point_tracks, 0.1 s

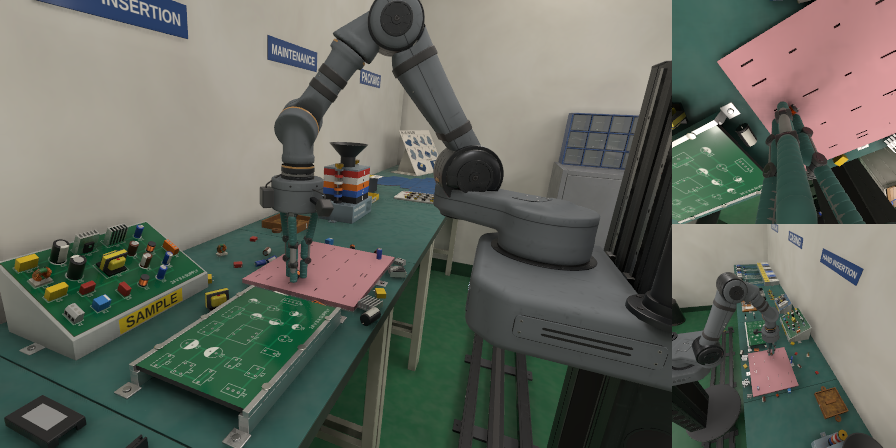R -84 101 785, -5 96 28, 14 -27 95, 17. Base. Camera 353, 5 -96 -28
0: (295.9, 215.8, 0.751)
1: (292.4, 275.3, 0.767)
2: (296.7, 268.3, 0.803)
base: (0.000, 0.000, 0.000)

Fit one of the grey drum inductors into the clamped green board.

0: (295.8, 207.0, 0.742)
1: (293.7, 267.3, 0.759)
2: (297.4, 261.1, 0.792)
